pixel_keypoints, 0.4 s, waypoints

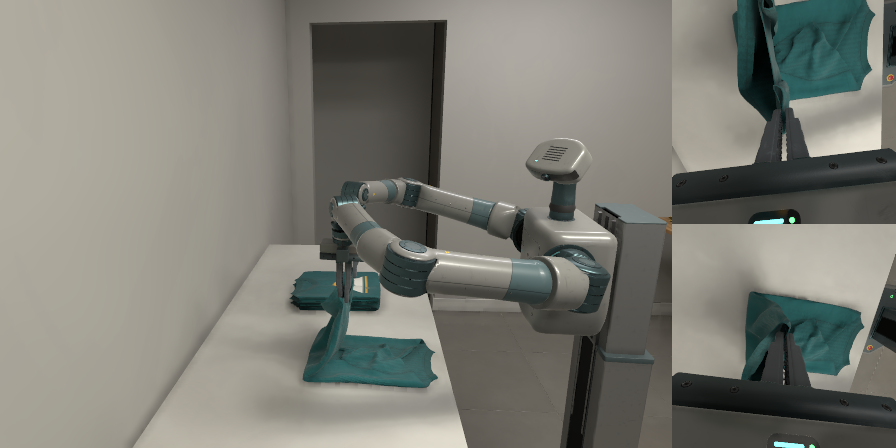R 52 157 1540, -2 97 24, 99 5 -13, 3. L 21 206 1362, -1 96 29, 99 5 -13, 7. Base. Camera 819, -1 -96 -27

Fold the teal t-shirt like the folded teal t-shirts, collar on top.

R533541504529593504533594504 L527574504531633504519631505
